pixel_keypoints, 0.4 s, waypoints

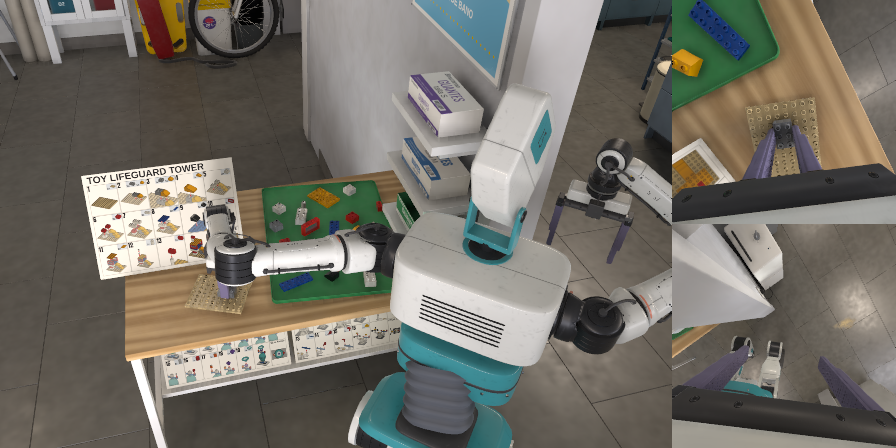R 581 56 1432, -2 77 64, 89 31 -34, 128. L -306 182 1690, -2 77 64, -14 63 -76, 30. Base. Camera 1246, 2 -77 -64

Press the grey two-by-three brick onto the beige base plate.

R756475500 L387548500387606498393584503 B500500500
